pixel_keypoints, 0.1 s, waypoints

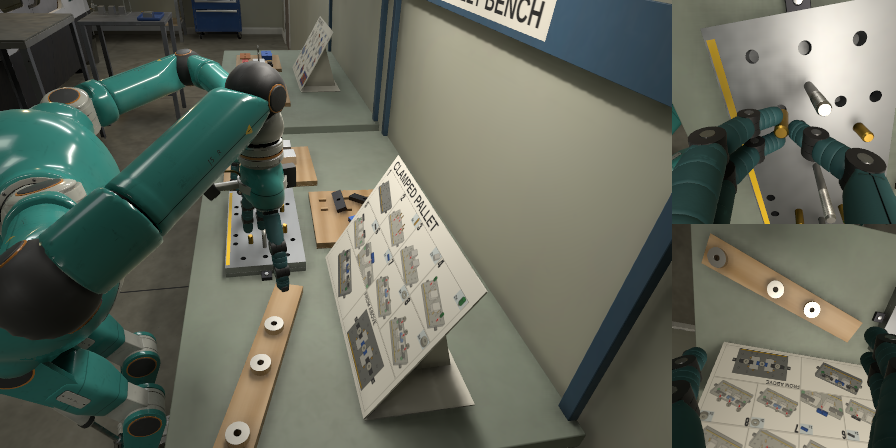R -102 38 655, -3 83 56, -40 -53 75, 126, tips 0 -75 146, 12 74 147, -12 74 147. L -226 -86 1157, -4 82 57, 100 5 -1, 2, tips 0 12 145, 12 -9 147, -12 -6 147. Base. Camera 663, 3 -83 -56

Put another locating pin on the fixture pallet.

R427430502447580502418497501i500500500m500500500 L410391504416453504411453503t500499499i500502499m500501499
